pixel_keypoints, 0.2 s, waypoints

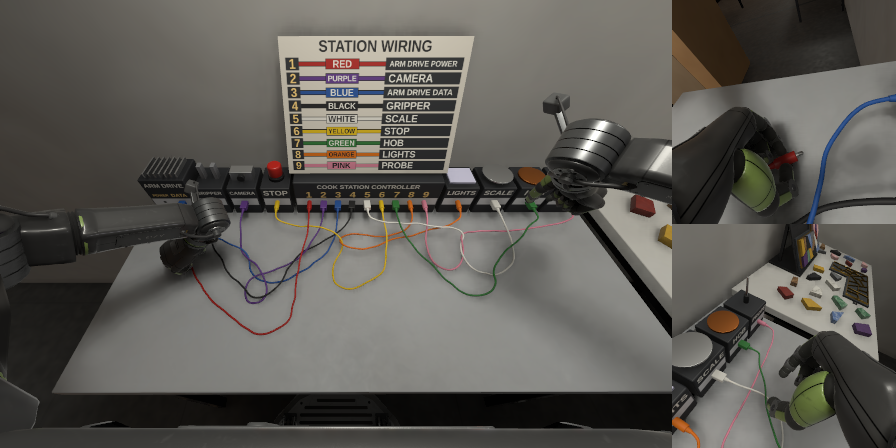R 419 -53 539, -3 32 95, 100 -6 5, 15, tips 15 25 124, 15 68 126, 6 43 74, -10 40 66, -21 39 60. L -380 86 694, -13 38 91, 89 -36 27, 2, tips 17 -33 107, 18 -58 108, 7 -43 74, -10 -41 66, -22 -39 60. Base. Head 0 51. Camera 1415, 0 -62 -78

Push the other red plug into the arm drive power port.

R761414500695460500713459501t500500500i500500500m500500500r500500499l501500500 L333524492357544492351547495t501492495i502508495m500500498r500500498l501500498 B500500500
